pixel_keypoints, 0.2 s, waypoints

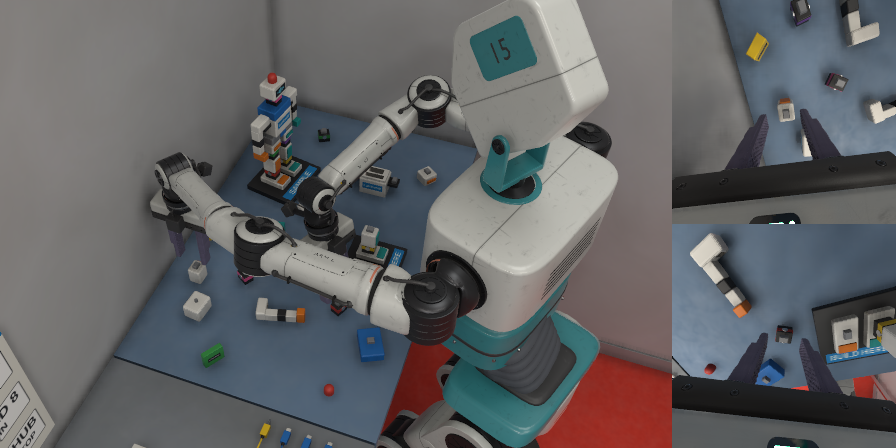R -2 140 1639, 14 76 64, 70 -54 48, 52. L -318 66 1680, 0 66 75, 93 28 -24, 52. Base. Camera 1389, 1 -66 -75

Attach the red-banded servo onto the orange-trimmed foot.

R491537502488612502511584502 L350489500371550500343536500 B500500500
